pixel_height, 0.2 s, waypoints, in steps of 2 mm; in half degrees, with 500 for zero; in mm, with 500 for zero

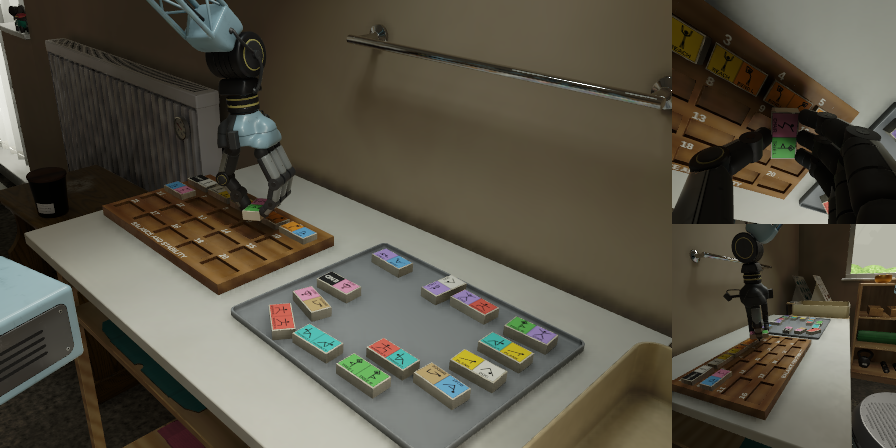R -147 524 1169, 11 99 -9, 95 -13 -29, 31, tips 0 -27 175, 30 26 178, 0 27 177, -30 27 178. Camera 1365, 1 44 90, 100 -1 0

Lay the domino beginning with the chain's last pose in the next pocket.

R207185417499399496486t500517494i500490497m500490497r500490497
